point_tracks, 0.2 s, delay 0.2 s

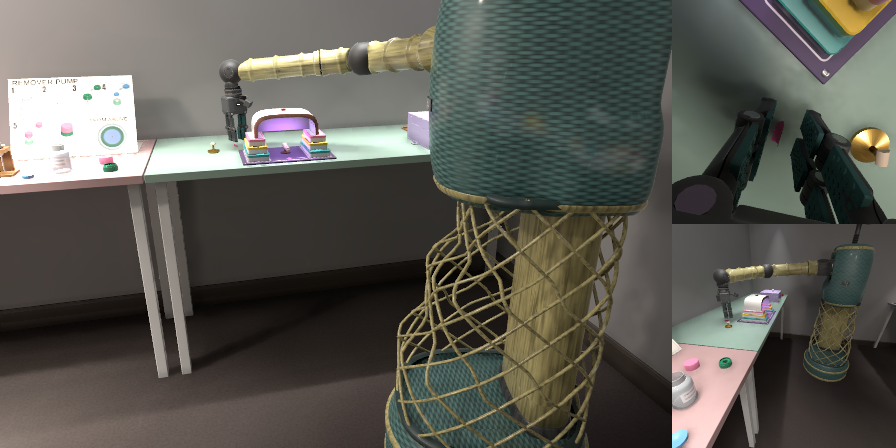R -370 -333 1948, 3 93 36, -77 26 -59, 27. Base. Camera 1233, -1 -93 -36
0: (233.2, 102.2, 1.905)
1: (242.1, 133.6, 1.962)
2: (231.0, 135.6, 1.934)
base: (0.000, 0.000, 0.000)

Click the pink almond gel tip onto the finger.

0: (233.0, 103.6, 1.904)
1: (241.9, 135.0, 1.962)
2: (230.8, 137.0, 1.933)
